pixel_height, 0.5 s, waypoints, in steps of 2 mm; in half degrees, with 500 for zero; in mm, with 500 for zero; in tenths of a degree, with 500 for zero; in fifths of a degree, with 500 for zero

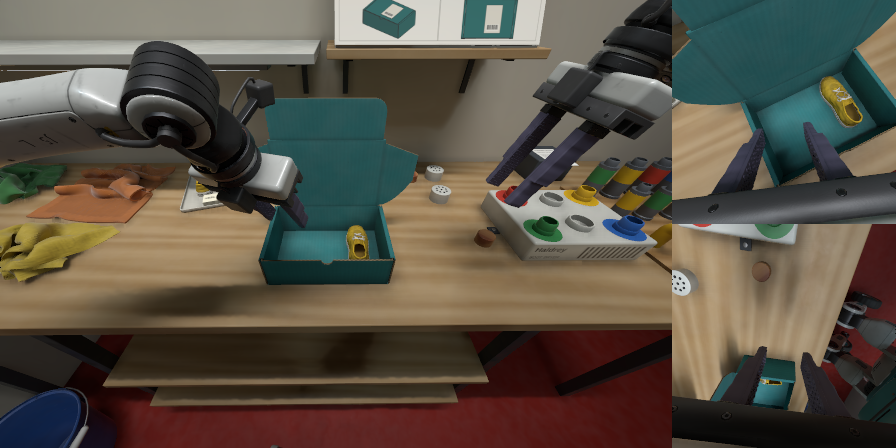R 278 211 323, -31 95 0, 1 0 -100, 50. L -93 278 331, 15 87 46, 95 0 -31, 56. Base. Head 8 42. Camera 1212, 0 67 74, 100 0 0

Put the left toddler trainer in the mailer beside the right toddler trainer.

R505187501500500500500 L204210466497506502515 B500500500
